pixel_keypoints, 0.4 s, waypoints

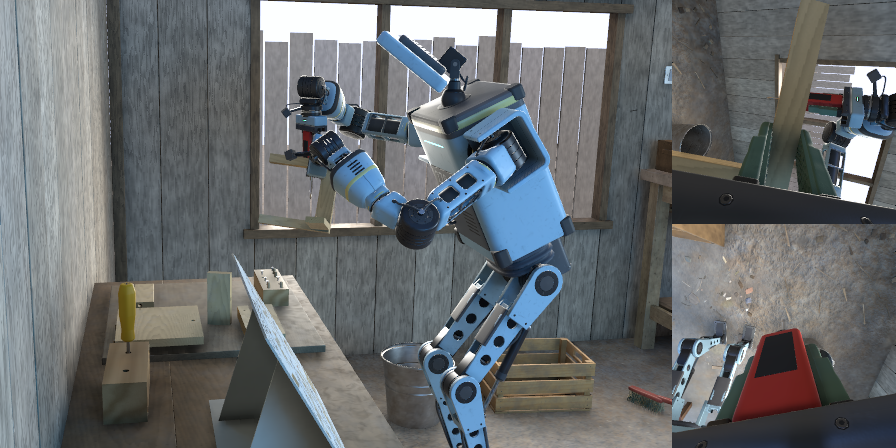R -79 -224 2609, -1 97 22, -58 -19 79, 42. L -66 -169 2294, -22 11 97, 16 -98 15, 23. Base. Camera 1405, 2 -98 -21

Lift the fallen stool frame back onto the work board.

R474336500479394502470392498 L469385523455380518455396521
